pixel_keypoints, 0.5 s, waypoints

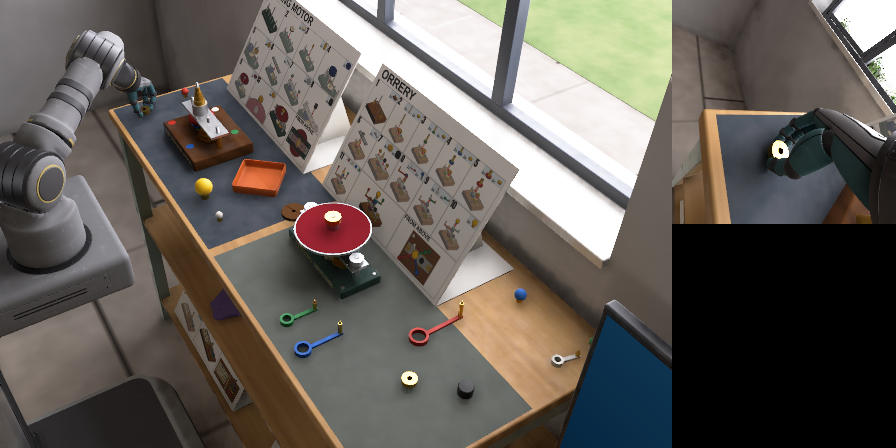R -482 -287 1877, 0 75 66, 38 -61 69, 20, tips 13 23 104, 20 55 105, 5 56 105. Base. Camera 1043, 0 -75 -66

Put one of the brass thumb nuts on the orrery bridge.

R310243475316312479321304474t501514496i499493498m500494498 B500500500
